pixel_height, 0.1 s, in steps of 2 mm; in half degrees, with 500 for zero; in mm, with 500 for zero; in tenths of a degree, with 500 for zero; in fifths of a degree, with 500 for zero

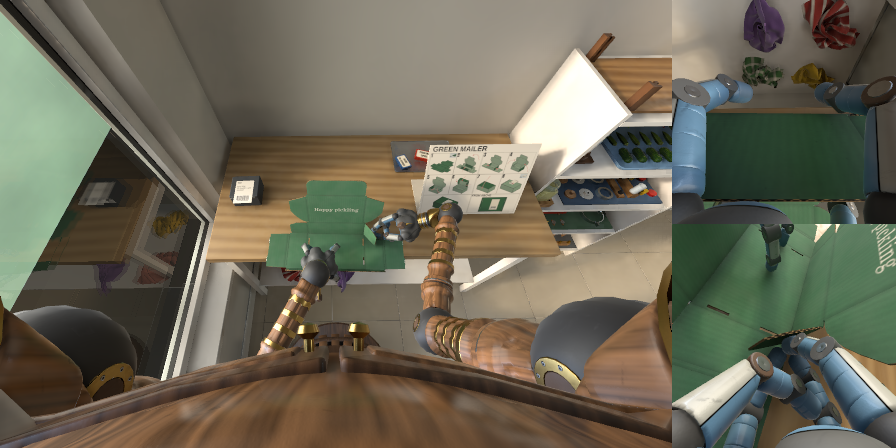R 158 933 457, -82 56 2, 21 26 94, 0, tips 0 35 121, 9 1 179, 0 22 179, -10 0 179. L -58 985 361, 0 88 48, -71 34 -62, 100, tips 0 59 178, 60 0 179, 0 -60 179, -60 0 179. Base. Head -1 62. Camera 1836, 0 88 47, 100 0 0

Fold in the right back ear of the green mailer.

R369235453515503494500t500500500i501494500m500500500r500500500 L321261420496500500499t500500500i500500500m502502501r508503500 B500500500 E501500
